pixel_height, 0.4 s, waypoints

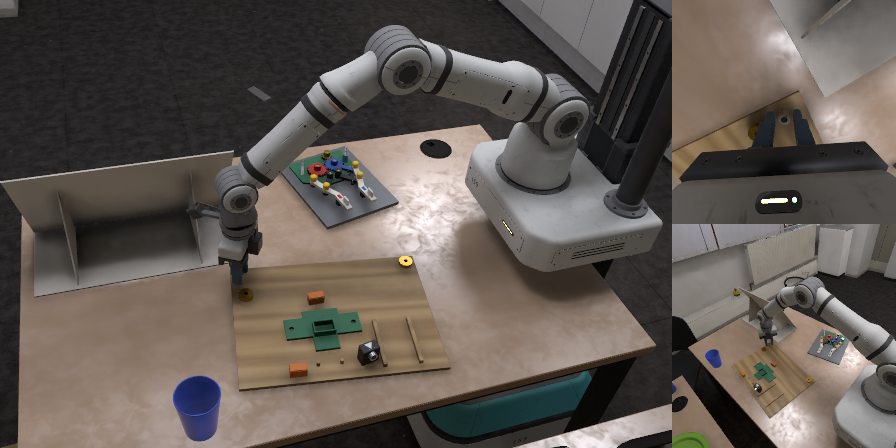R -131 1045 980, 0 100 0, 21 0 98, 25. Base. Camera 1076, 4 67 74, 100 -6 0

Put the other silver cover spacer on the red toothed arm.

R240271035500500500475 B500500500
